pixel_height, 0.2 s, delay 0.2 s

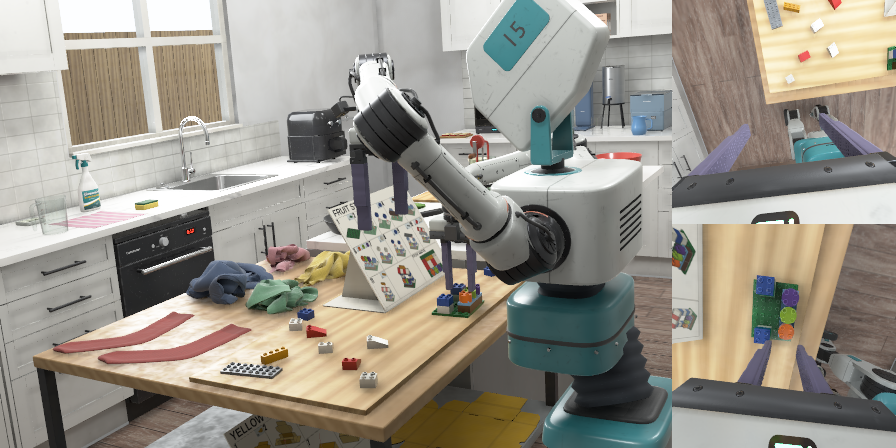R 259 563 1875, 0 100 1, 87 0 -50, 46. L 64 286 1426, 0 100 0, 53 0 85, 128. Base. Camera 657, -2 20 98, 100 8 0

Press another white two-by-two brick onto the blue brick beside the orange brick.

R445302078499503500502 L383214371 B500500500
